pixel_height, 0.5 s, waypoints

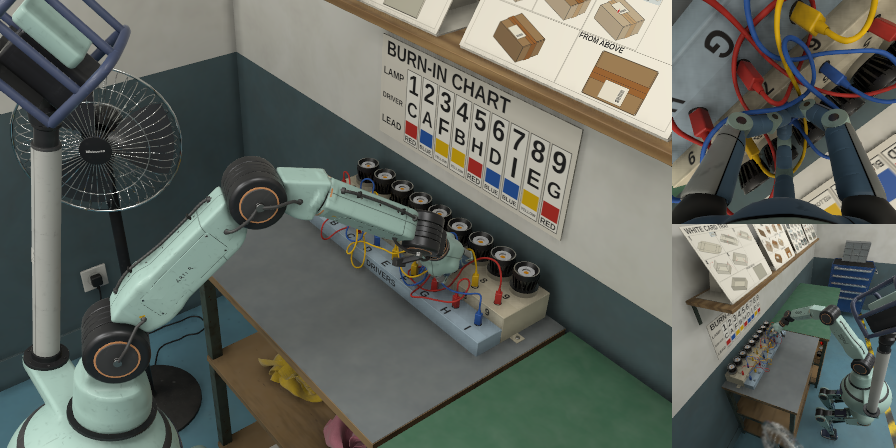R 255 1070 1370, 35 75 56, 34 -66 67, 2, tips 0 0 141, 12 5 146, -12 7 146. Base. Camera 1161, 0 57 82, 100 0 0

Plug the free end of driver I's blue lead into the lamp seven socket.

R452265088499501501506t500509495i477487485m523487484 B500500500
